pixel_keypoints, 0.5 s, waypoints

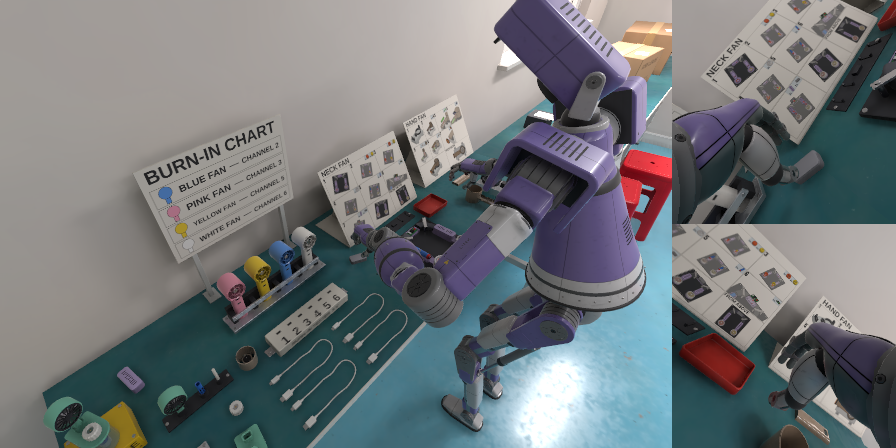R 490 -169 1375, -18 50 85, -71 -66 24, 45, tips 15 16 124, 24 77 126, 6 77 126, -10 40 66. L 86 80 1179, -24 58 78, 27 81 -52, 42, tips 15 -19 124, 24 -75 125, 6 -75 125, -10 -40 66. Base. Camera 899, -5 -76 -65

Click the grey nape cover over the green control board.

R636406500628444499613426501t500500500i500500500m500500500r500500500 L521509550525558526517537541t500500500i501500500m500500500r500500500 B500500500
